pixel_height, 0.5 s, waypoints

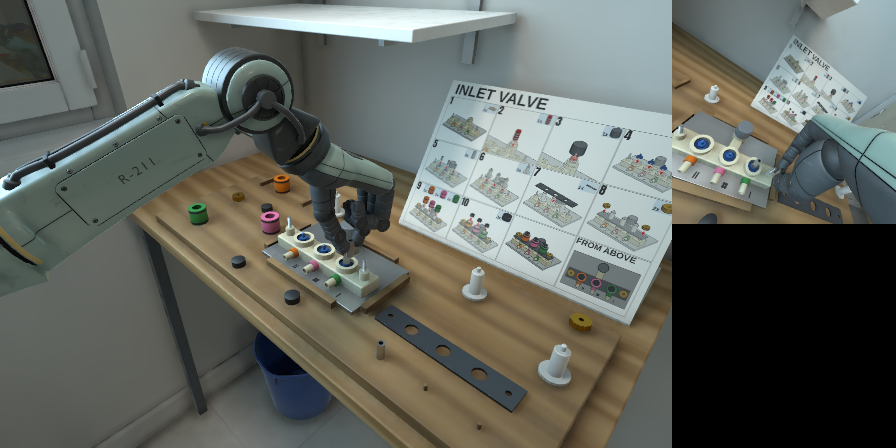R 12 320 488, 2 100 0, 84 -2 54, 0, tips 19 45 148, 21 70 150, 8 53 81, -13 50 72. Base. Camera 448, -1 52 86, 100 2 0

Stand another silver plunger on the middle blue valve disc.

R324221116502500499500t502505499i500496499m500500500r500501500 B500500500
